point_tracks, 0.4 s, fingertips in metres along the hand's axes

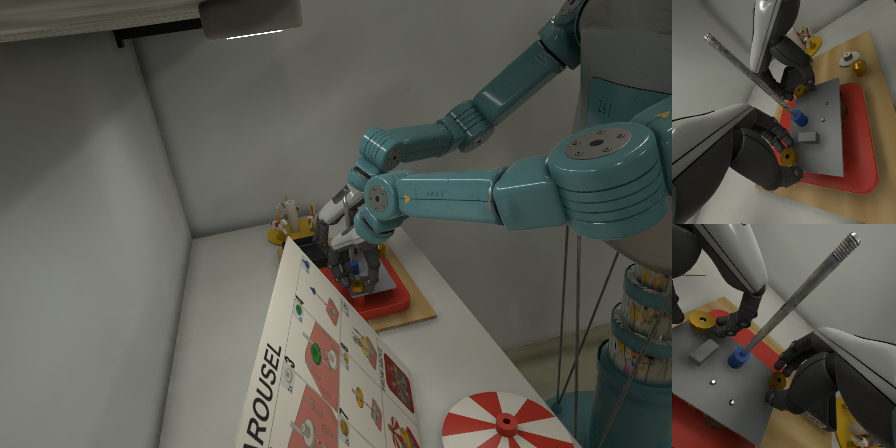R 14 55 932, 13 89 44, -98 19 -10, 29, tips 15 25 124, 24 69 125, 7 69 125. L 41 106 822, 13 89 43, 77 18 -61, 31, tips 15 -24 124, 24 -69 126, 6 -70 126. Base. Camera 1338, -13 -89 -44
0: (334.2, 196.4, 0.879)
1: (353.3, 247.5, 0.934)
2: (329.9, 252.2, 0.929)
3 thumb: (0.015, 0.025, 0.124)
4 index: (0.024, 0.069, 0.125)
5 middle: (0.007, 0.069, 0.125)
10: (349.6, 222.3, 0.771)
11: (369.0, 285.1, 0.807)
12: (346.5, 277.9, 0.838)
13 thumb: (0.015, -0.024, 0.124)
14 index: (0.024, -0.069, 0.126)
15 middle: (0.006, -0.070, 0.126)
base: (0.000, 0.000, 0.000)

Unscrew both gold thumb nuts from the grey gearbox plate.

0: (333.9, 196.8, 0.879)
1: (353.7, 250.0, 0.926)
2: (329.5, 250.3, 0.938)
3 thumb: (0.015, 0.024, 0.124)
4 index: (0.023, 0.070, 0.125)
10: (348.9, 222.1, 0.770)
11: (364.3, 287.3, 0.801)
12: (349.3, 275.5, 0.842)
14 index: (0.023, -0.069, 0.126)
